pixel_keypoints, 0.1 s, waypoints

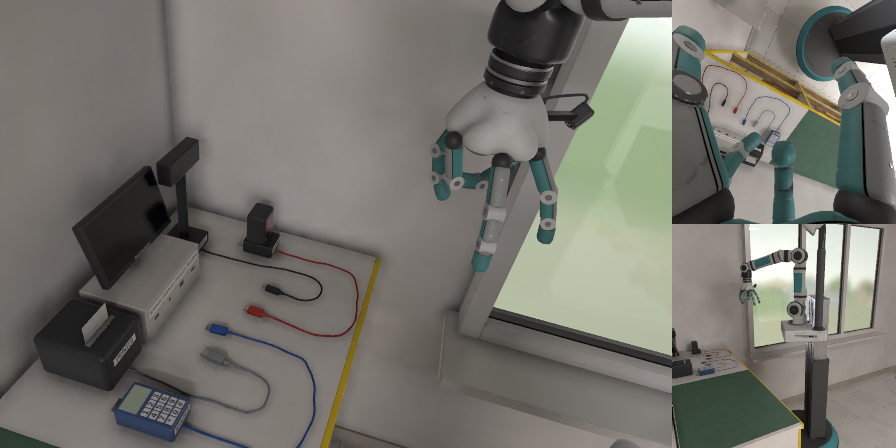R 154 -19 575, -13 78 61, -62 41 -66, 134, tips 0 -114 131, 85 -28 147, 53 73 147, 12 -17 93, -37 -12 146. Base. Camera 762, 13 -79 -60

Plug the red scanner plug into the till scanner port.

R664333509658438509597516504t500501500r500500500l499500501
